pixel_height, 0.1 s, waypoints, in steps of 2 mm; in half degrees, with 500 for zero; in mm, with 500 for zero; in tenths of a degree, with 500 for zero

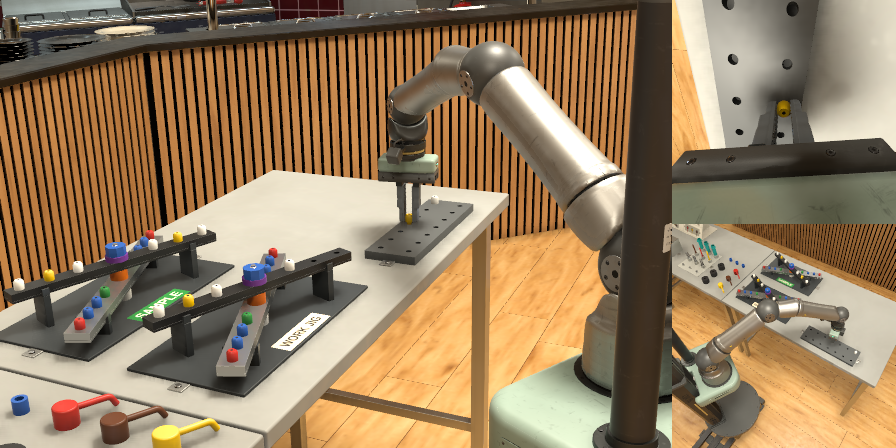R 122 587 1725, 0 100 0, -96 0 29, 15. Base. Camera 1422, -1 33 94, 100 4 0

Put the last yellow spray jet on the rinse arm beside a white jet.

R403205431500500500485 B500500500
